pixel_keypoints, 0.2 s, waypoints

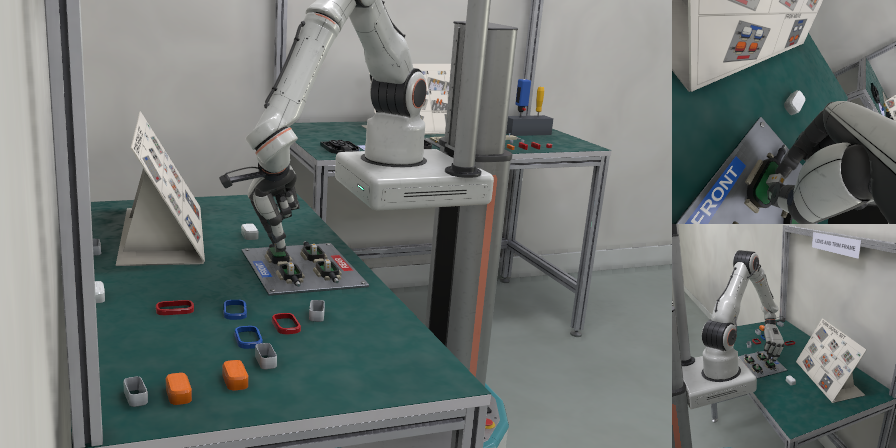R -129 39 1826, 26 91 33, -35 -23 91, 0, tips 22 55 176, 22 86 178, 10 64 89, -15 61 79, -31 59 72. Base. Camera 1459, 4 -95 -31

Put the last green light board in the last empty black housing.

R427456502443531502441528502t502510497i502489496m500500500r500500499l501499501 B500500500
